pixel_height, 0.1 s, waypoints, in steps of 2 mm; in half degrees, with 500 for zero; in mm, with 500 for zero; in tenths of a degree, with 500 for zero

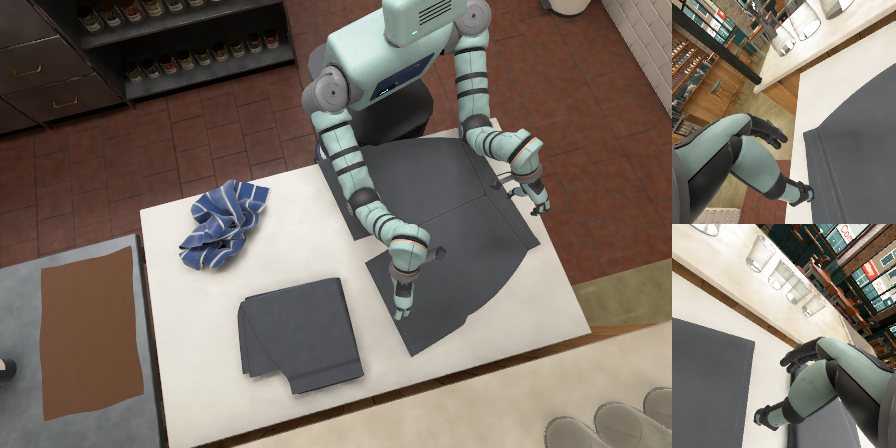R 125 959 90, 0 100 1, -12 1 -99, 60, tips 13 3 104, 18 76 105, 4 76 105. L 451 960 333, -1 100 1, -81 -1 59, 60, tips 13 -3 105, 17 -75 105, 3 -76 105. Base. Camera 1943, -4 96 28, 100 4 0

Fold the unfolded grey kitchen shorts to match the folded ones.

R407311472500499500501t500500500i500500500m500500500 L525214477501501500499t500500499m500500500 B500500500
